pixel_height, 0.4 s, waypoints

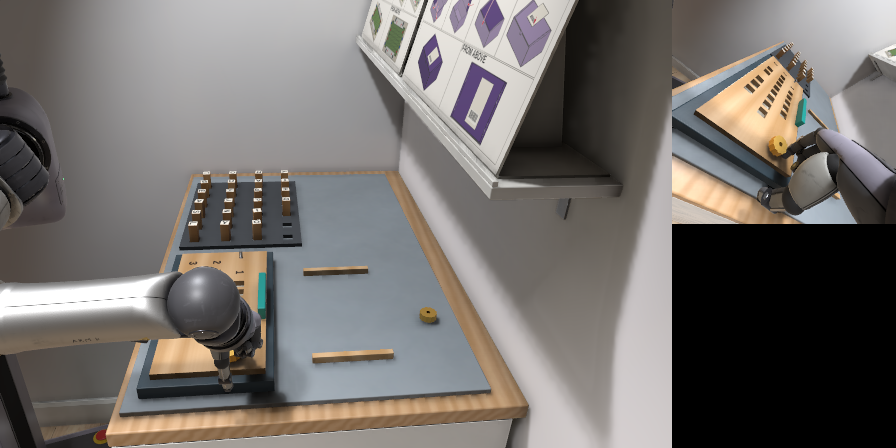R -119 495 529, 0 100 0, 15 0 99, 29, tips 13 12 104, 11 71 105, 5 37 62, -8 34 55. Base. Camera 552, 1 47 88, 100 -3 0

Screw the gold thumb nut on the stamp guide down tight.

R215369057500500500495t500500500i503491500m500500500r500500500 B500500500
